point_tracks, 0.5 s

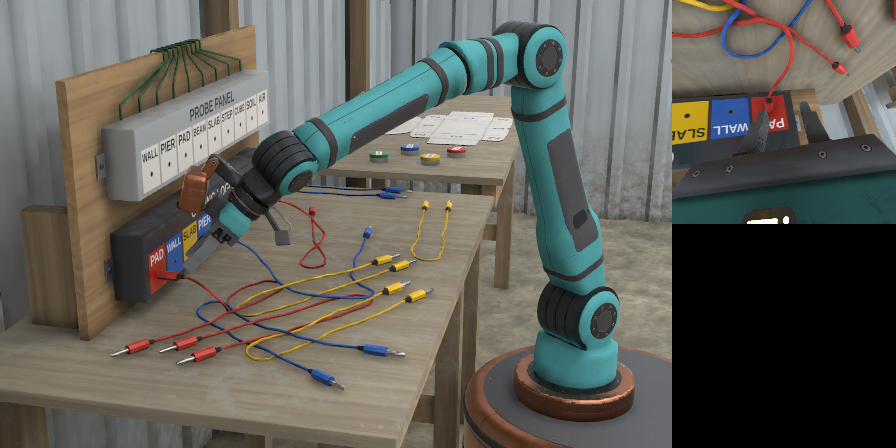R -238 57 1594, -69 70 18, 5 30 -95, 44. Camera 637, -1 -95 -30
0: (240.6, 206.7, 1.572)
1: (193.7, 251.0, 1.625)
2: (190.3, 263.9, 1.564)

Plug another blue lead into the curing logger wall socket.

0: (261.4, 201.5, 1.563)
1: (209.3, 256.9, 1.565)
2: (229.8, 267.4, 1.516)
